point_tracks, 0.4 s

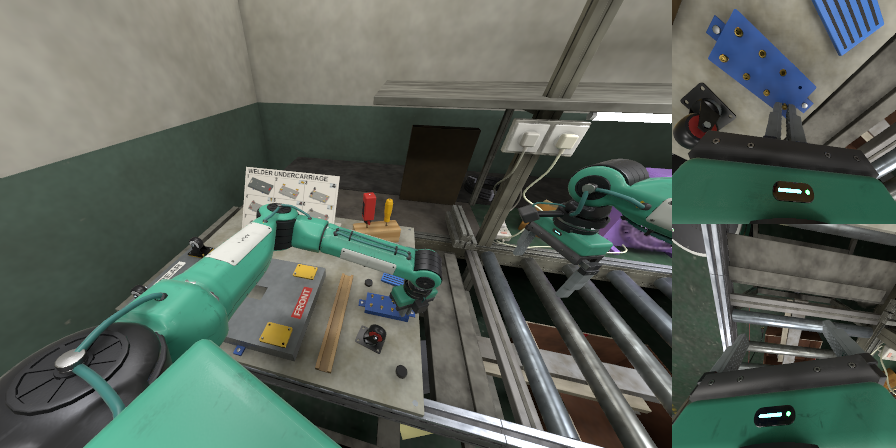R 451 100 495, 1 81 59, -8 -59 81, 110. L 204 259 665, -2 74 67, 96 -18 23, 8. Base. Camera 641, -1 -81 -59
0: (572.2, 224.7, 0.424)
1: (565.5, 293.0, 0.443)
2: (517.4, 248.3, 0.548)
10: (414.5, 288.2, 0.584)
11: (408.0, 308.9, 0.668)
12: (399.6, 311.4, 0.661)
base: (0.000, 0.000, 0.000)

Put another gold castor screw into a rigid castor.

0: (572.3, 224.8, 0.424)
1: (565.6, 293.0, 0.443)
2: (517.4, 248.3, 0.547)
10: (412.9, 279.9, 0.567)
11: (405.3, 302.5, 0.650)
12: (399.1, 304.3, 0.646)
